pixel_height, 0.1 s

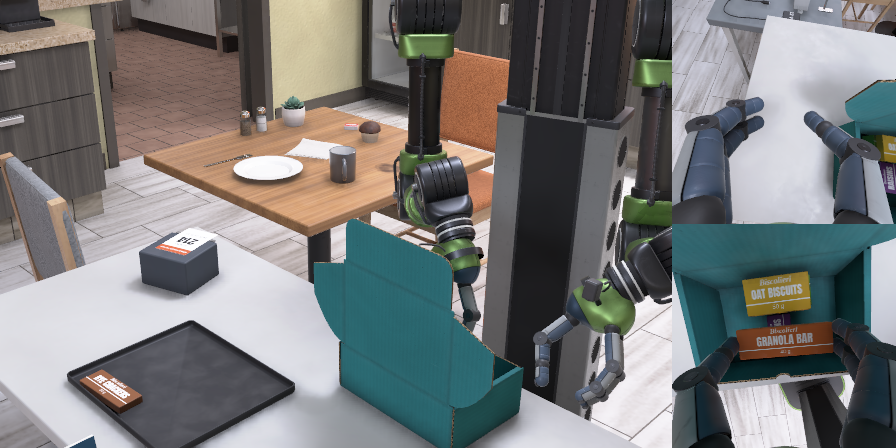R 152 704 1182, -26 94 -21, -64 -1 76, 100, tips 0 -58 146, 12 59 147, -12 59 147. L 296 646 940, -49 69 -53, -74 0 67, 44, tips 0 31 145, 12 -30 147, -12 -30 147. Base. Camera 825, 0 40 92, 100 1 0

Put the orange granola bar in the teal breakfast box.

R439330120499498499485t500510501i500490501m500491501 L564384178500500500501t500500500i500500500m500500500 B500500500
